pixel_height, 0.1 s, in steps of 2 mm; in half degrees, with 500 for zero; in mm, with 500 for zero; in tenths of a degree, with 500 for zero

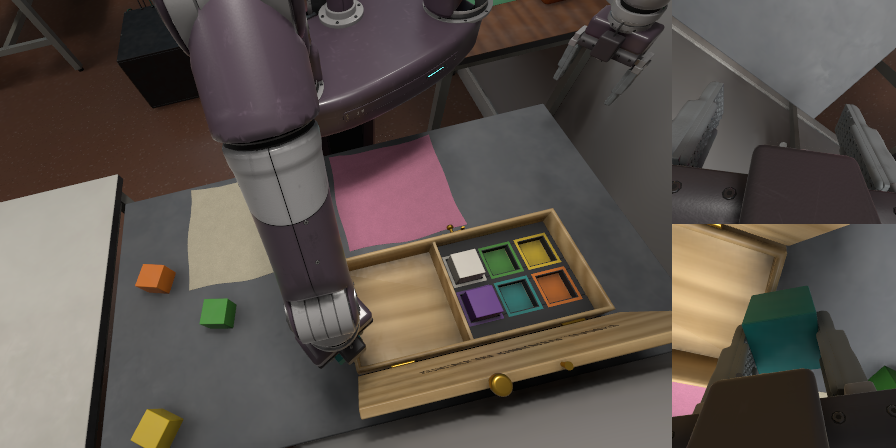R -50 556 83, -1 100 0, -76 -1 -64, 50. L 437 498 542, 0 100 0, -66 0 75, 94. Base. Camera 1475, -9 88 46, 99 10 0

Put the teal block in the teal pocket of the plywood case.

R370322460501509499490 B500500500
